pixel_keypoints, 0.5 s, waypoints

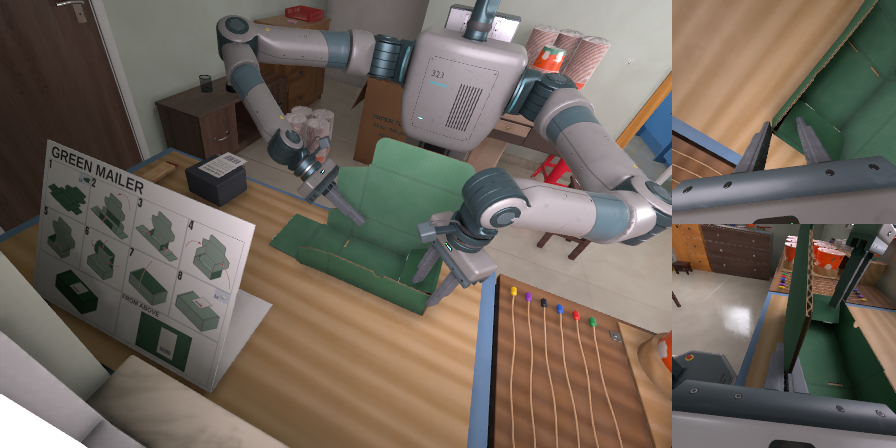R 63 -13 791, 72 68 14, -41 58 -71, 3. L 186 134 639, -16 66 73, -38 -73 57, 45. Base. Camera 585, 13 -73 -67

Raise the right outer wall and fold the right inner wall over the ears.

R490443500525490497523495504 L605549547577589528592621529 B500500500
